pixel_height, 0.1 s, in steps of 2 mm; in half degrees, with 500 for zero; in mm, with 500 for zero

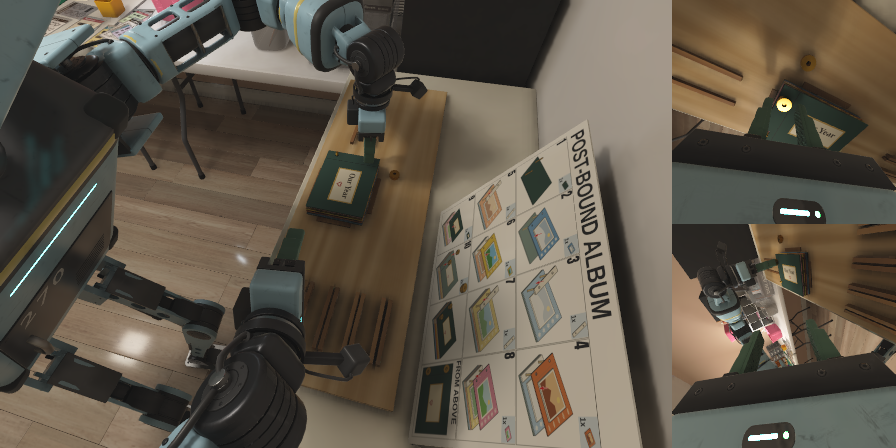R -68 416 241, 6 41 91, -10 91 -40, 60. L 49 544 573, -1 100 0, -5 0 -100, 32. Camera 1436, -3 81 58, 100 4 0

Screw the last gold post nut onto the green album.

R294259510 L369144453500487500503
